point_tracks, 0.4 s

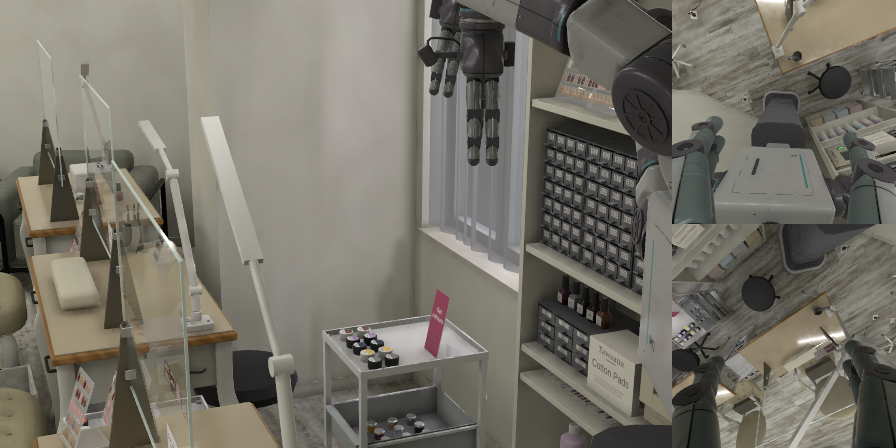R 183 -234 1686, -15 96 25, -20 22 -96, 126, tips 0 -75 146, 12 74 147, -12 74 147. L 191 -109 1350, 1 96 28, 7 -28 96, 126, tips 0 75 145, 12 -74 147, -12 -74 147. Camera 1842, -1 -96 -28
0: (458.0, 9.3, 1.656)
1: (449.4, 78.7, 1.756)
2: (440.9, 86.1, 1.616)
3: (0.000, -0.075, 0.146)
4: (0.012, 0.074, 0.147)
5: (-0.012, 0.074, 0.147)
10: (480.9, 50.5, 1.317)
11: (475.2, 130.8, 1.420)
12: (481.9, 152.9, 1.280)
13: (0.000, 0.075, 0.145)
14: (0.012, -0.074, 0.147)
15: (-0.012, -0.074, 0.147)

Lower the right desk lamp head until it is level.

0: (423.0, 32.1, 1.675)
1: (408.3, 100.4, 1.770)
2: (382.0, 99.0, 1.635)
10: (481.5, 50.5, 1.315)
11: (475.7, 130.8, 1.419)
12: (482.5, 153.1, 1.279)
